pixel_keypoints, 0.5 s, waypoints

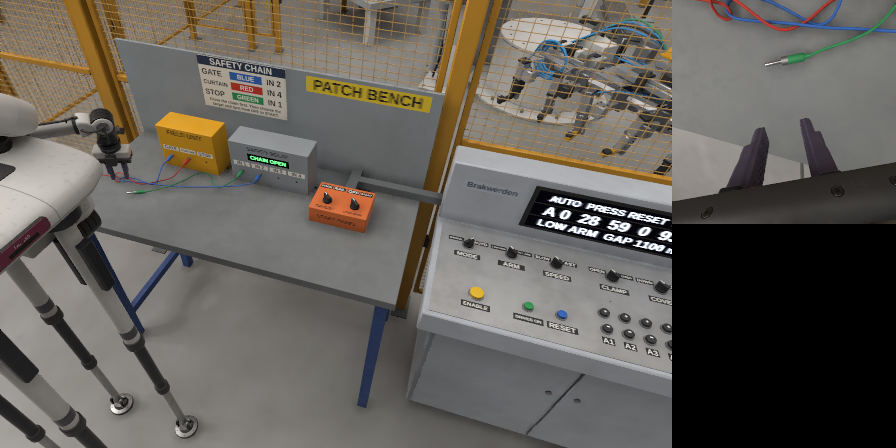R -764 -172 1490, -12 68 73, 97 -6 22, 34. Base. Camera 1994, 4 -71 -70

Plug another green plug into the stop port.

R288388528284430519299422533 B500500500
